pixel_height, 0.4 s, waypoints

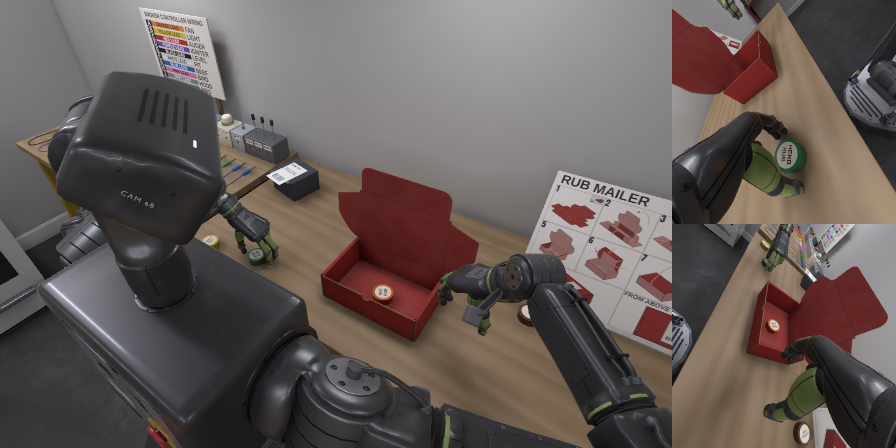R 209 646 498, 9 99 6, -55 0 84, 76, tips 15 1 125, 23 92 126, 7 92 126, -10 40 66, -21 39 59. L -262 777 823, 2 100 5, -90 0 43, 76, tips 15 -1 125, 24 -92 125, 7 -91 126, -10 -41 62, -22 -40 56. Base. Camera 797, -4 64 77, 100 6 0

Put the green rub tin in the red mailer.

R463312151500500500501t500499500i500500500m500500500r500500500l500500500 L256252025500500500499t500499500i500500500m500500500r500500503l500500503 B500500500
